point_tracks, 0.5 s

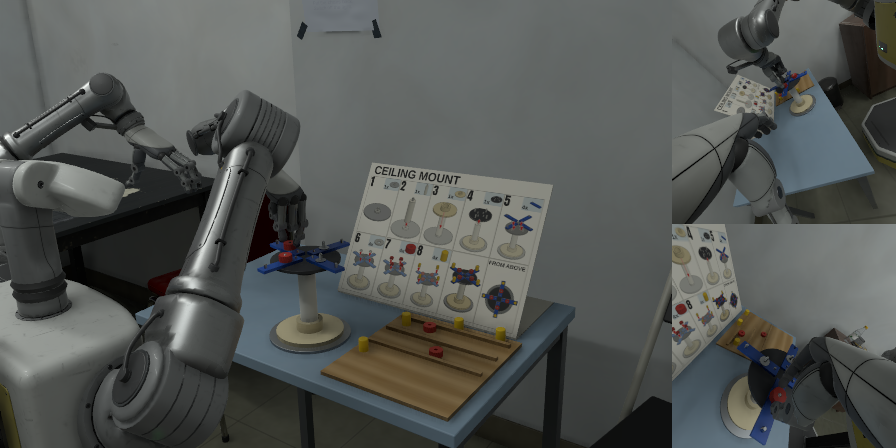R -89 26 1284, 5 95 31, 66 20 -72, 12, tips 15 30 134, 18 69 136, 7 48 68, -11 46 60. L -394 -72 1482, 5 95 31, -92 -7 37, 104, tips 6 35 118, 25 -136 118, 7 -137 118, -12 -138 114. Base. Camera 611, -5 -95 -31
0: (284.6, 175.7, 1.247)
1: (283.8, 234.4, 1.296)
2: (294.1, 238.1, 1.273)
3: (0.015, 0.030, 0.134)
4: (0.018, 0.069, 0.136)
5: (0.007, 0.048, 0.068)
6: (-0.011, 0.046, 0.060)
10: (150.5, 137.3, 1.445)
11: (135.0, 189.2, 1.505)
12: (181.0, 192.4, 1.459)
13: (0.006, 0.035, 0.118)
14: (0.025, -0.136, 0.118)
15: (0.007, -0.137, 0.118)
16: (-0.012, -0.138, 0.114)
base: (0.000, 0.000, 0.000)

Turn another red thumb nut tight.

0: (284.9, 176.0, 1.246)
1: (279.7, 237.2, 1.282)
2: (298.8, 235.9, 1.285)
3: (0.014, 0.027, 0.134)
4: (0.016, 0.074, 0.135)
5: (0.007, 0.047, 0.076)
6: (-0.011, 0.044, 0.070)
10: (150.6, 137.3, 1.445)
11: (135.1, 189.2, 1.505)
12: (181.1, 192.4, 1.459)
13: (0.006, 0.035, 0.117)
